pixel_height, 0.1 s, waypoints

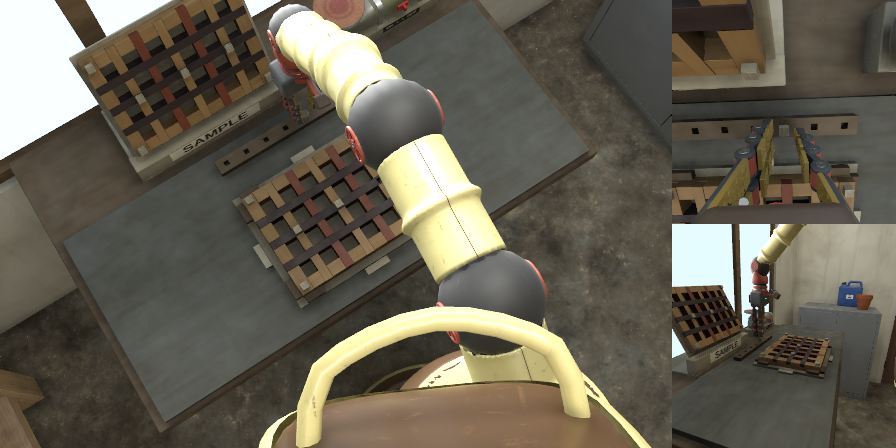R -79 1399 639, 0 100 -1, 84 0 54, 26. Camera 1479, -1 96 28, 100 1 0

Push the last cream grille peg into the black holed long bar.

R303107068500500500500
